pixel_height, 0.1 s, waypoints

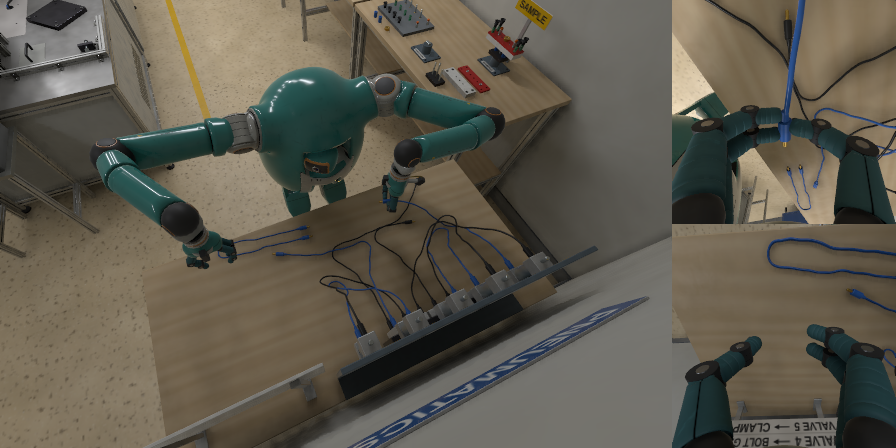R -316 798 305, 0 100 -1, 92 0 40, 50, tips 0 -34 146, 12 33 147, -12 33 147. L 186 837 527, -5 100 -1, -1 -1 -100, 6, tips 0 13 129, 12 -9 130, -12 -10 131. Base. Camera 974, 2 88 47, 100 -2 0

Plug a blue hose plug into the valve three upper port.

R216260176501500500501t500500500i500500500m500500500 L396203209501459503494t500487492i500511493m500512493 B500500500
